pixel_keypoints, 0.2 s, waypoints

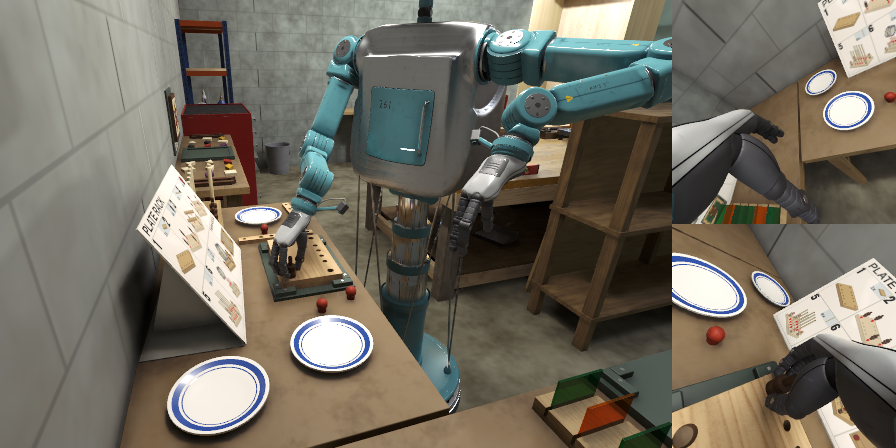R -108 107 923, -2 92 39, -65 29 -71, 26, tips 16 27 125, 24 67 125, 6 68 125. L 236 19 661, -1 92 39, 69 -28 67, 96, tips 15 12 123, 21 -106 124, 4 -106 125. Base. Camera 516, 1 -92 -39

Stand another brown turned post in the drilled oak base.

R453495500462559502446570497t500499500i500501500m500501500 B500500500
